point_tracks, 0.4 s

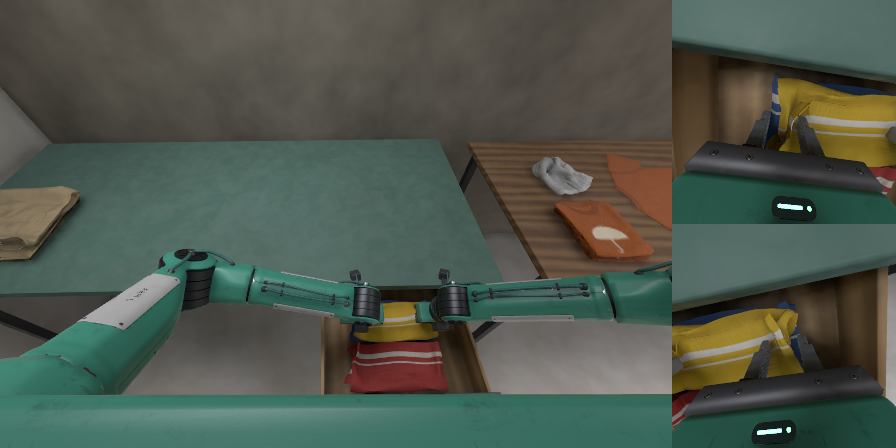R 267 277 792, -1 47 88, 100 0 1, 40. L 69 280 790, 2 47 88, 100 0 -3, 40. Base. Head 0 50. Camera 1505, 0 -64 -77
0: (440.2, 309.9, 0.686)
1: (415.5, 317.3, 0.792)
2: (435.9, 317.3, 0.793)
10: (361.0, 311.2, 0.684)
11: (368.8, 318.7, 0.789)
12: (348.2, 318.6, 0.791)
base: (0.000, 0.000, 0.000)
head: (-0.001, 0.873)

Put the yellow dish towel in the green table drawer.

0: (453.6, 308.2, 0.686)
1: (427.5, 314.2, 0.794)
2: (448.0, 314.0, 0.794)
10: (347.5, 309.6, 0.683)
11: (356.1, 315.6, 0.791)
12: (335.6, 315.4, 0.792)
head: (-0.001, 0.875)
